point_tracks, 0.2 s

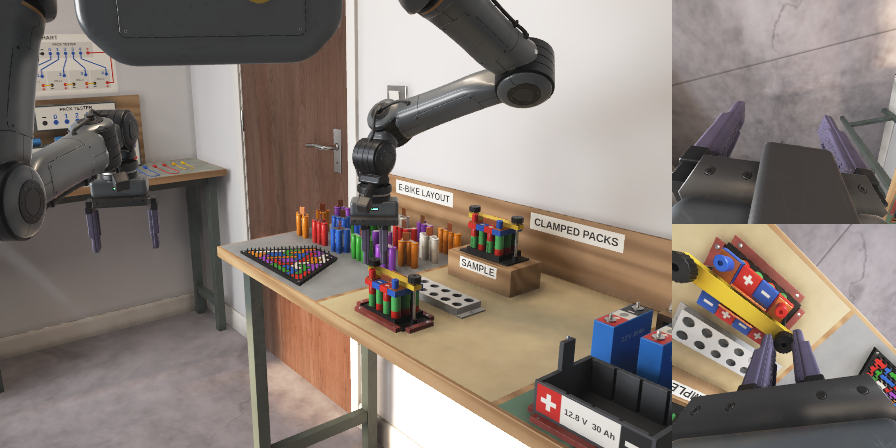R 80 68 1296, 2 96 27, -100 -1 10, 23. L -388 34 1166, 2 96 27, 98 -7 17, 94. Base. Camera 523, -2 -96 -27
0: (373.6, 199.0, 1.264)
1: (384.4, 255.9, 1.294)
2: (363.3, 255.7, 1.298)
10: (118.3, 177.8, 1.134)
11: (157.3, 239.3, 1.176)
12: (93.3, 243.7, 1.156)
base: (0.000, 0.000, 0.000)

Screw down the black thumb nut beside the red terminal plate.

0: (373.7, 198.8, 1.265)
1: (385.4, 257.4, 1.284)
2: (362.4, 253.6, 1.311)
10: (118.4, 177.6, 1.134)
11: (157.3, 239.0, 1.176)
12: (93.3, 243.5, 1.156)
